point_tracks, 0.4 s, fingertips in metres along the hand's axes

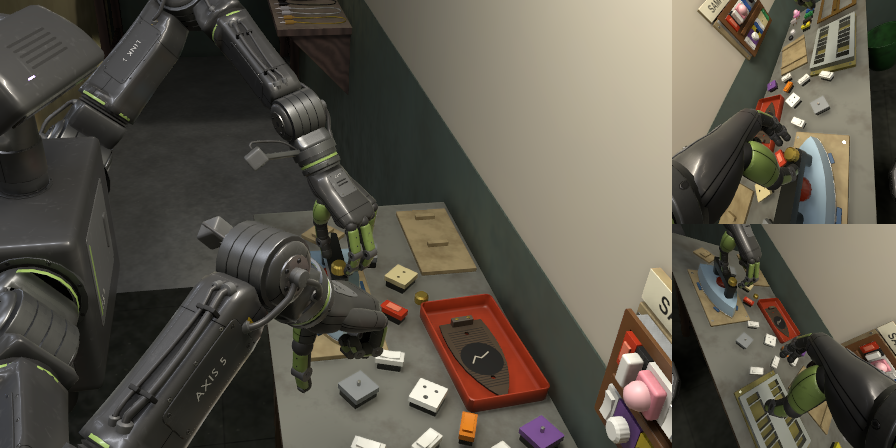R -3 153 806, -3 83 55, 72 -37 59, 68, tips 15 5 125, 24 88 126, 6 88 126, -10 40 66, -21 39 59. L 5 51 1096, -3 83 55, -73 -40 56, 36, tips 15 -21 124, 23 -73 125, 6 -73 125, -10 -40 66, -21 -39 59. Base. Camera 782, 3 -84 -55
0: (335.1, 274.8, 0.740)
1: (302.5, 380.2, 0.780)
2: (359.7, 342.2, 0.833)
3 thumb: (0.015, 0.005, 0.125)
4 index: (0.024, 0.088, 0.126)
5 middle: (0.006, 0.088, 0.126)
6 ring: (-0.010, 0.040, 0.066)
7 little: (-0.021, 0.039, 0.059)
10: (341.4, 188.8, 1.030)
11: (325.0, 249.3, 1.112)
12: (352.4, 265.1, 1.080)
13 thumb: (0.015, -0.021, 0.124)
14 index: (0.023, -0.073, 0.125)
15 middle: (0.006, -0.073, 0.125)
16 ring: (-0.010, -0.040, 0.066)
17 little: (-0.021, -0.039, 0.059)
base: (0.000, 0.000, 0.000)

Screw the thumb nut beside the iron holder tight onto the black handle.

0: (334.2, 275.5, 0.739)
1: (301.6, 381.1, 0.779)
2: (359.0, 342.9, 0.831)
5 middle: (0.006, 0.089, 0.126)
10: (339.8, 188.1, 1.029)
11: (318.6, 255.8, 1.096)
12: (356.2, 257.6, 1.094)
13 thumb: (0.015, -0.021, 0.125)
14 index: (0.024, -0.073, 0.125)
